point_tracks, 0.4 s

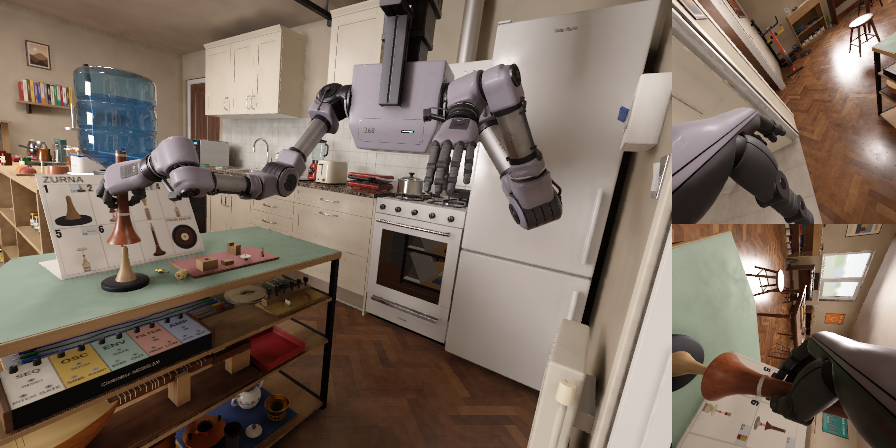R -540 -54 833, -52 43 74, -81 5 -59, 20, tips 15 29 124, 22 63 125, 5 64 125, -12 60 121, -31 60 110. L 206 -77 655, -9 98 19, 46 -13 88, 96, tips 15 12 123, 26 -105 124, 5 -106 125, -16 -106 122, -40 -102 103. Base. Camera 377, 8 -98 -20
0: (123.5, 176.1, 0.744)
1: (130.8, 201.5, 0.845)
2: (112.0, 201.6, 0.821)
3: (0.015, 0.029, 0.124)
4: (0.022, 0.063, 0.125)
5: (0.005, 0.064, 0.125)
6: (-0.012, 0.060, 0.121)
7: (-0.031, 0.060, 0.110)
10: (447.6, 121.9, 0.632)
11: (443.2, 183.5, 0.706)
12: (432.6, 185.4, 0.604)
13: (0.015, 0.012, 0.123)
14: (0.026, -0.105, 0.124)
15: (0.005, -0.106, 0.125)
16: (-0.016, -0.106, 0.122)
17: (-0.040, -0.102, 0.103)
base: (0.000, 0.000, 0.000)

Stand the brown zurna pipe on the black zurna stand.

0: (123.6, 184.3, 0.747)
1: (127.6, 208.5, 0.844)
2: (115.9, 208.8, 0.829)
3: (0.017, 0.049, 0.118)
4: (0.021, 0.052, 0.122)
5: (0.005, 0.059, 0.123)
6: (-0.012, 0.057, 0.121)
7: (-0.030, 0.060, 0.110)
10: (447.5, 121.9, 0.632)
11: (443.1, 183.5, 0.706)
12: (432.5, 185.4, 0.604)
